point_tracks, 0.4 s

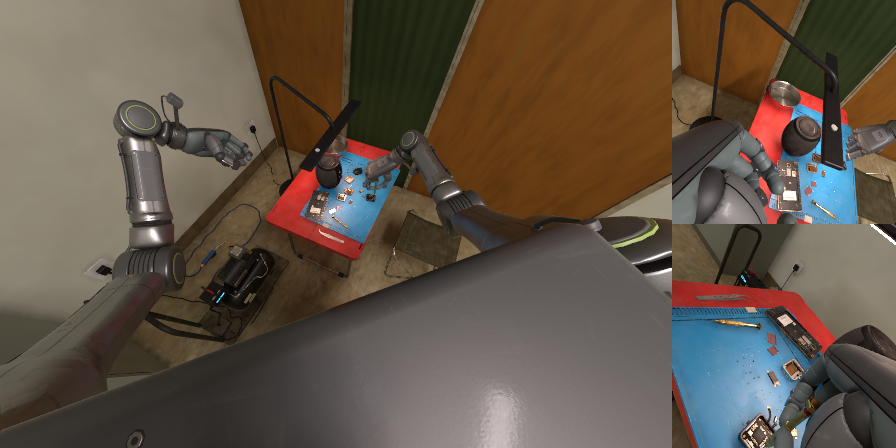R 165 -150 962, 0 51 86, -100 8 -5, 0, tips 21 43 127, 22 65 130, 8 54 74, -12 52 66, -26 50 60. L -252 -174 649, 74 57 35, -7 59 -81, 10, tips 21 -36 128, 21 -76 130, 7 -52 88, -12 -48 79, -25 -47 71. Camera 804, 0 -52 -85
0: (378.0, 167.9, 0.859)
1: (375.7, 187.9, 0.963)
2: (371.1, 188.3, 0.962)
3: (0.021, 0.043, 0.127)
4: (0.022, 0.065, 0.130)
5: (0.008, 0.054, 0.074)
6: (-0.012, 0.052, 0.066)
7: (-0.026, 0.050, 0.060)
10: (209.1, 133.5, 0.607)
11: (245.9, 164.8, 0.637)
12: (250.0, 161.0, 0.661)
13: (0.021, -0.036, 0.128)
14: (0.021, -0.076, 0.130)
15: (0.007, -0.052, 0.088)
16: (-0.012, -0.048, 0.079)
17: (-0.025, -0.047, 0.071)

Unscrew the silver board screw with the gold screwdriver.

0: (377.9, 168.5, 0.860)
1: (375.3, 188.0, 0.965)
2: (371.2, 189.5, 0.960)
3: (0.023, 0.053, 0.123)
4: (0.024, 0.055, 0.125)
5: (0.008, 0.053, 0.075)
6: (-0.012, 0.051, 0.067)
10: (209.0, 133.5, 0.607)
11: (245.9, 164.9, 0.637)
12: (249.9, 161.0, 0.661)
14: (0.021, -0.076, 0.129)
16: (-0.012, -0.048, 0.078)
